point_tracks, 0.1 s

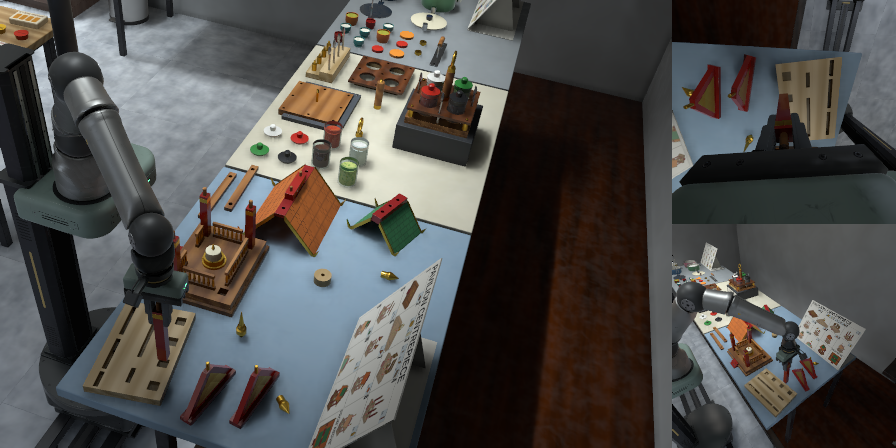R -348 186 1386, -10 75 66, -98 -18 6, 19. Base. Camera 2149, 10 -74 -66
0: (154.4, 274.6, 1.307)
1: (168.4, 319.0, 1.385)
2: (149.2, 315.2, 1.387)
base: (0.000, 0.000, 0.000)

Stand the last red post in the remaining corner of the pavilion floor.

0: (170.1, 251.0, 1.334)
1: (178.3, 295.1, 1.412)
2: (168.8, 293.0, 1.414)
